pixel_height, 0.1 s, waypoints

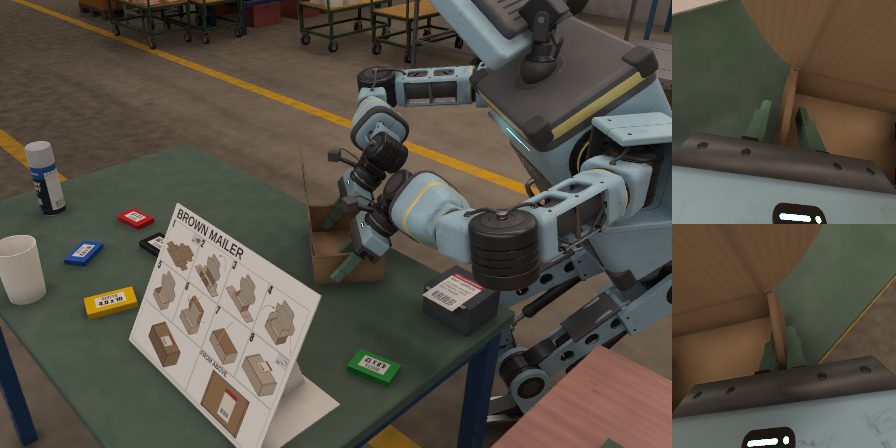R -19 703 1226, -61 79 -6, -10 0 99, 8. L 2 695 1024, -63 77 -7, -9 2 100, 36. Base. Camera 727, 0 50 87, 100 0 0

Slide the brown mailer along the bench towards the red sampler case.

R327222022500498501498 L336269031499500500500 B501497503
